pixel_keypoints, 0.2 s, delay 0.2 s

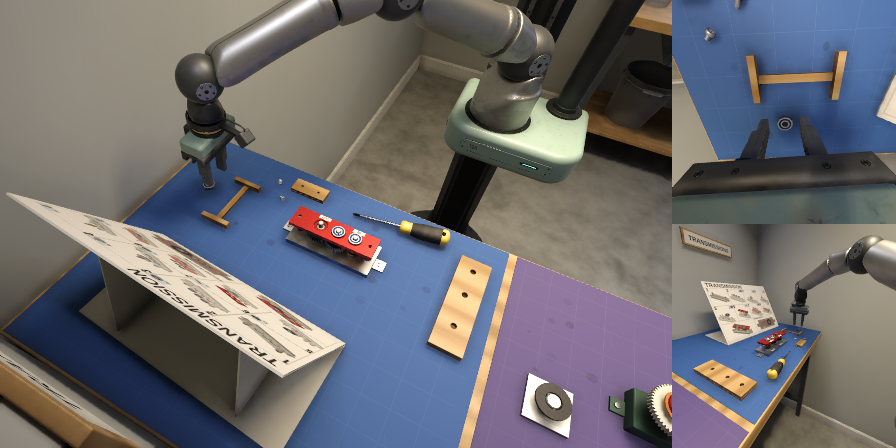R -255 -109 807, -15 58 80, -41 70 -58, 39. Camera 1496, 5 -61 -79

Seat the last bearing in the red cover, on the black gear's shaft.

R364358525378408522363436523
